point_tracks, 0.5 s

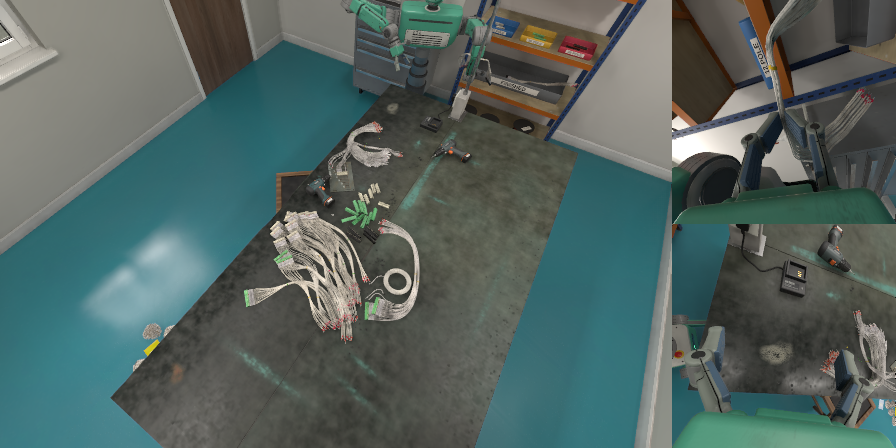R 423 -983 2122, 44 80 40, -56 60 -57, 116. L 1009 -1188 2426, 43 -79 45, -7 46 88, 5. Base. Camera 2312, -1 -54 -84
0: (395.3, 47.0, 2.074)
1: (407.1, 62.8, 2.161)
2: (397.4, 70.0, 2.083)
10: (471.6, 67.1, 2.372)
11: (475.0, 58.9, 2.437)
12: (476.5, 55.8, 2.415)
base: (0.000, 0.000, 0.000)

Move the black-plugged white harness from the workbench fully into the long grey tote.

0: (395.4, 47.0, 2.074)
1: (407.3, 62.8, 2.161)
2: (397.6, 70.0, 2.082)
10: (482.8, 70.3, 2.456)
11: (486.3, 58.7, 2.497)
12: (487.2, 56.6, 2.479)
